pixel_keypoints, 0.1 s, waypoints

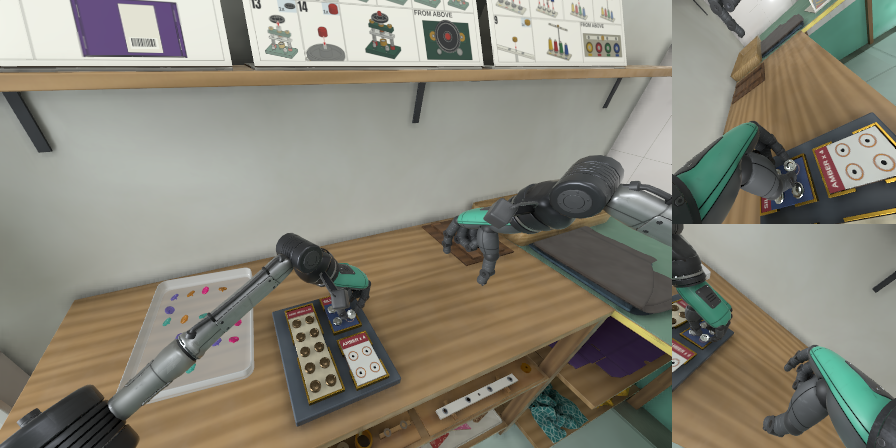R 237 70 489, -1 84 54, -36 -51 78, 49, tips 15 3 125, 15 91 125, 6 43 74, -10 40 66, -22 39 60. L 32 189 576, -2 84 54, -85 27 -44, 8, tips 16 -31 124, 15 -63 125, 6 -43 72, -10 -41 64, -21 -40 58. Base. Head -6 26. Camera 522, 1 -84 -54

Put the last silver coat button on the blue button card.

R646470498642575494612537503t500500500i500500500m500500499r500500499l500501499 L518566497512632496517623500t500499500i500500500m500500500r500501500l500500500 B500500500 E499501
